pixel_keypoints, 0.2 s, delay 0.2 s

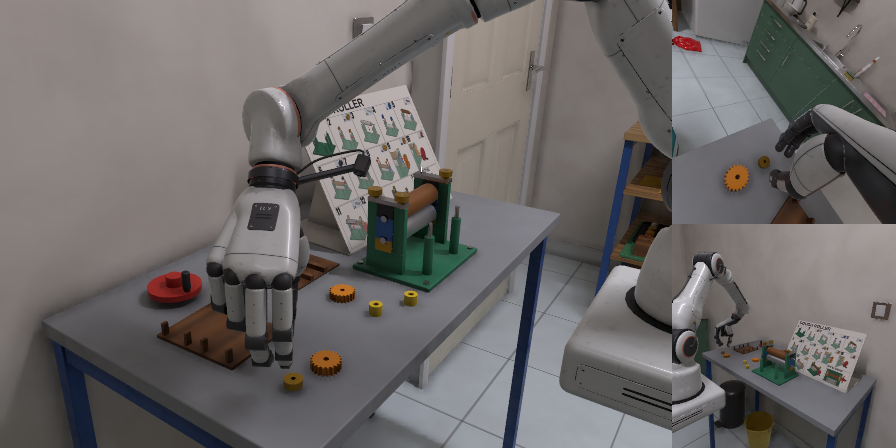R -71 150 760, 0 92 38, -14 38 -91, 34, tips 22 39 177, 33 94 178, 9 94 178, -14 58 94, -30 55 85. Base. Camera 496, 1 -93 -38

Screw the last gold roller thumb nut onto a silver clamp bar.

R440550499446659498438694498t500500500i500500500m500500500r500500500l501500500
